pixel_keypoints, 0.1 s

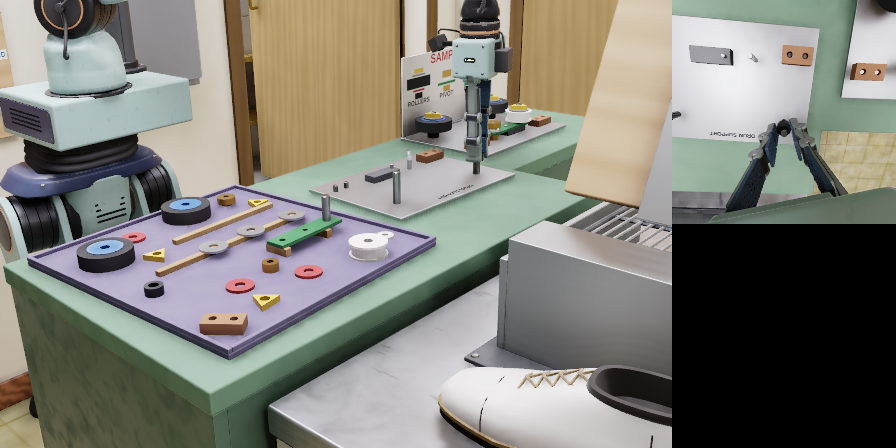R 237 -129 1314, 4 93 36, 46 -34 82, 23. Base. Camera 417, -4 -93 -36

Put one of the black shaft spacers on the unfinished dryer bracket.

R641295505636405507642396503
